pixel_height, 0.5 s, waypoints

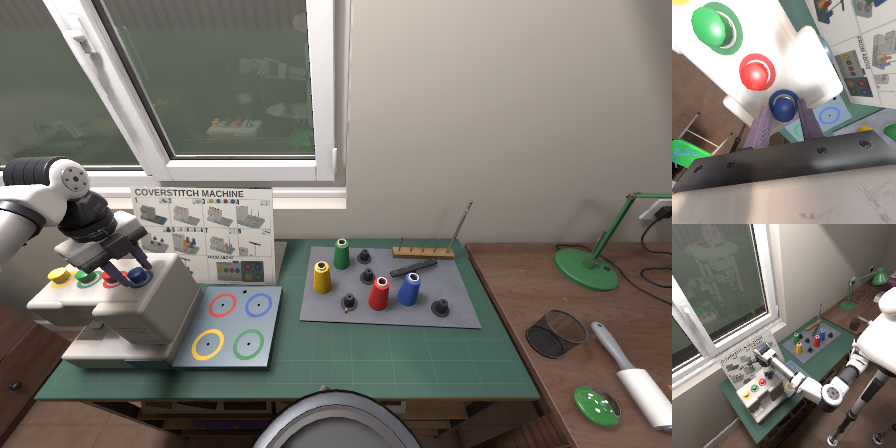R -420 414 310, 0 100 0, 41 0 91, 36. Base. Head 0 42. Camera 659, 0 67 74, 100 0 0

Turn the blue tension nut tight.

R134272245499371499500 B500500500
